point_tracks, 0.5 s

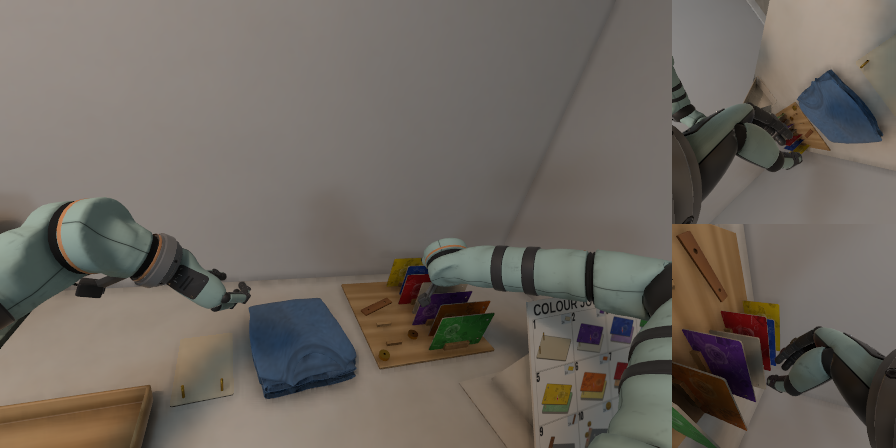R 255 130 709, 54 59 60, -31 -53 79, 18, tips 13 24 104, 18 54 105, 3 55 105. L -169 94 465, 11 7 99, -79 -60 13, 22, tips 13 -22 105, 18 -56 106, 3 -56 105. Base. Head -40 15. Camera 545, 15 -89 -43
0: (423.3, 250.1, 0.637)
1: (445.8, 282.2, 0.694)
2: (436.5, 271.6, 0.724)
3: (0.013, 0.024, 0.104)
4: (0.018, 0.054, 0.105)
5: (0.003, 0.055, 0.105)
10: (179.7, 296.1, 0.346)
11: (218.4, 274.6, 0.468)
12: (237.8, 291.2, 0.462)
13: (0.013, -0.022, 0.105)
14: (0.018, -0.056, 0.106)
15: (0.003, -0.056, 0.105)
base: (0.000, 0.000, 0.000)
head: (-0.699, 0.262)

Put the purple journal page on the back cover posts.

0: (422.2, 259.9, 0.651)
1: (444.3, 291.3, 0.708)
2: (435.2, 280.5, 0.738)
10: (179.7, 296.3, 0.347)
11: (218.6, 274.9, 0.469)
12: (238.3, 290.8, 0.463)
13: (0.013, -0.022, 0.104)
15: (0.003, -0.057, 0.105)
head: (-0.697, 0.262)
